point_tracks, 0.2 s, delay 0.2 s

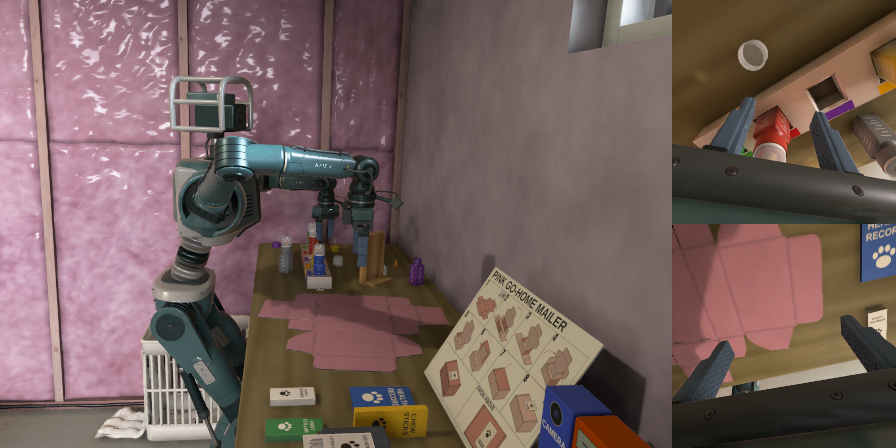R 57 74 1315, -4 98 21, 6 21 -98, 110. L -43 46 2106, -4 98 20, -63 13 -77, 57. Base. Camera 1424, 4 -98 -21
0: (360.5, 205.0, 1.290)
1: (355.6, 246.9, 1.378)
2: (361.3, 261.0, 1.252)
10: (325.0, 204.5, 2.082)
11: (317.4, 236.4, 2.077)
12: (330.2, 233.4, 2.136)
base: (0.000, 0.000, 0.000)

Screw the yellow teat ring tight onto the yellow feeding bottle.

0: (360.5, 205.1, 1.290)
1: (355.6, 247.0, 1.378)
2: (361.3, 261.1, 1.252)
10: (329.2, 207.4, 2.181)
11: (328.6, 238.6, 2.169)
12: (327.9, 234.1, 2.244)
